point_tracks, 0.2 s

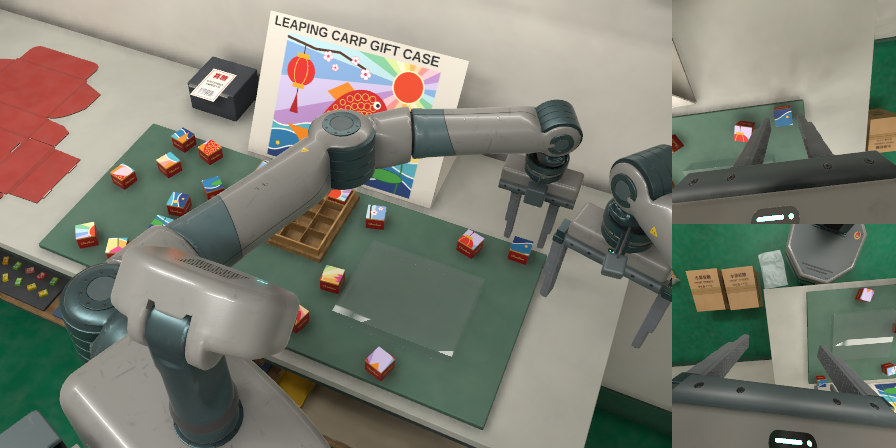R 360 122 1045, 1 66 75, -78 -46 41, 128. L 347 18 1369, 1 66 75, 91 31 -28, 50. Base. Camera 1921, -1 -66 -75
0: (615.8, 256.0, 0.955)
1: (642.5, 337.6, 1.015)
2: (544.5, 283.6, 1.076)
10: (536.8, 187.6, 1.278)
11: (542.9, 239.0, 1.359)
12: (505.4, 226.9, 1.379)
base: (0.000, 0.000, 0.000)

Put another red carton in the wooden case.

0: (615.8, 255.9, 0.956)
1: (642.6, 337.6, 1.015)
2: (544.6, 283.6, 1.076)
10: (535.6, 191.1, 1.287)
11: (541.7, 241.9, 1.368)
12: (504.4, 230.0, 1.387)
